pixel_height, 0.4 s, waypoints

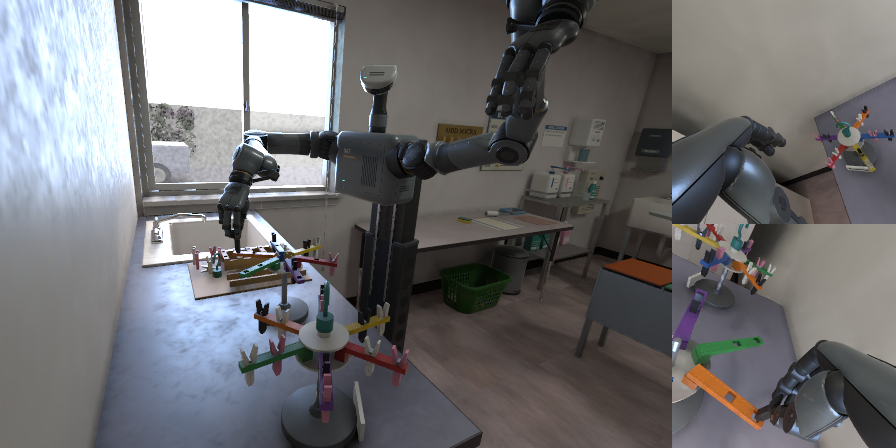R -258 297 873, -5 100 1, -12 0 -99, 5, tips 17 36 123, 24 57 125, 6 58 124, -14 43 56. L 281 -44 553, 0 100 0, 73 0 68, 96, tips 17 13 122, 29 -106 123, 6 -107 125, -18 -107 121. Base. Camera 535, 2 28 96, 100 -6 0

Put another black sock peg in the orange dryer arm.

R236233233500500500495t501511497i499493498m500497499r500500500 L514108580 B500500500
